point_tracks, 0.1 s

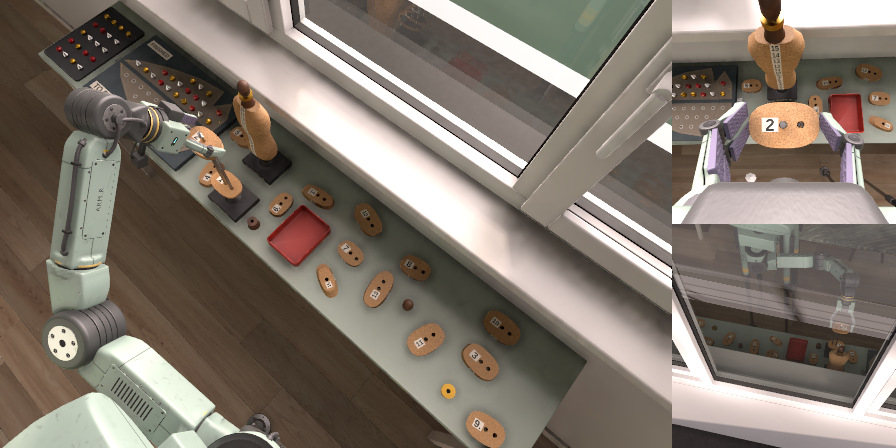R -277 -178 873, 35 -3 93, 73 63 -25, 88. Base. Camera 1006, -2 -40 -92
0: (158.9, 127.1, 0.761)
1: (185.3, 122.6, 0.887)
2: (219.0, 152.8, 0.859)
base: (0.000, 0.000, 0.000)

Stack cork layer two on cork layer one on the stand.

0: (167.8, 140.0, 0.798)
1: (192.4, 134.6, 0.923)
2: (223.6, 162.7, 0.898)
